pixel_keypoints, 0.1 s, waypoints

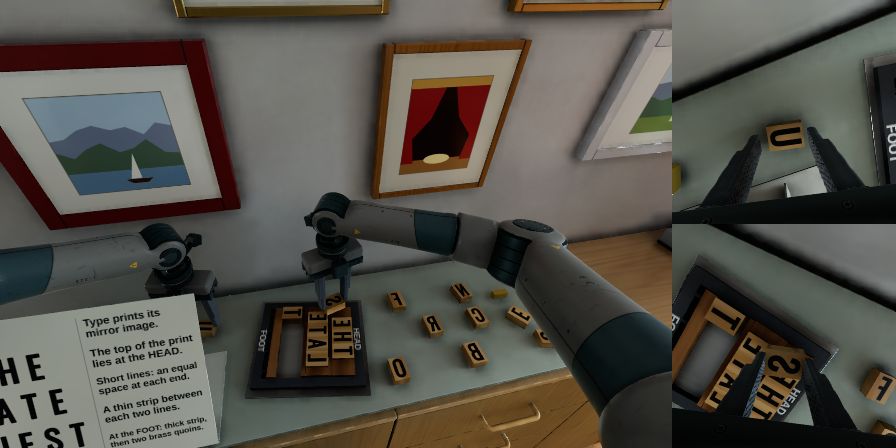R -7 185 777, 0 78 62, 89 -28 35, 49. L -328 233 764, -1 74 67, 100 2 -1, 62. Base. Camera 718, 0 -78 -62

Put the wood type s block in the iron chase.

R466573469457627482481621463 L350598500382642500348641500 B500500500
